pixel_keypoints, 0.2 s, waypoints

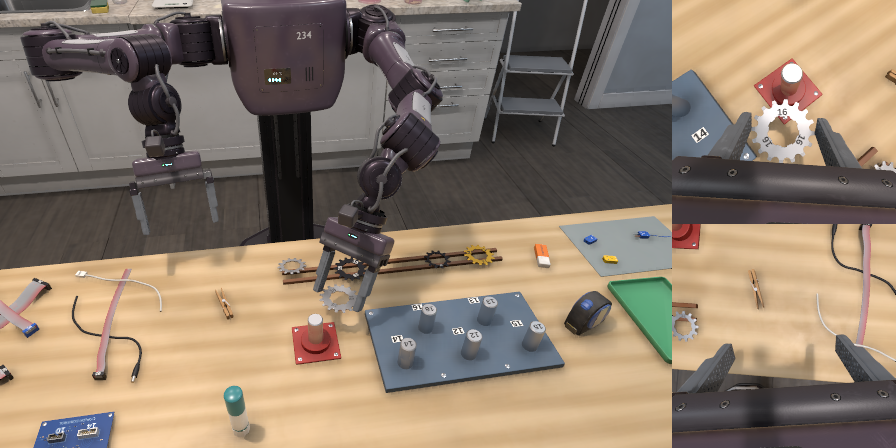R -283 -5 845, 12 96 26, -95 19 -24, 110. L 5 119 788, -31 94 16, -84 -35 42, 69. Camera 661, 1 -77 -63

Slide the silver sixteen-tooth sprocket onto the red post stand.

R331397500 L516489481477581467522604479
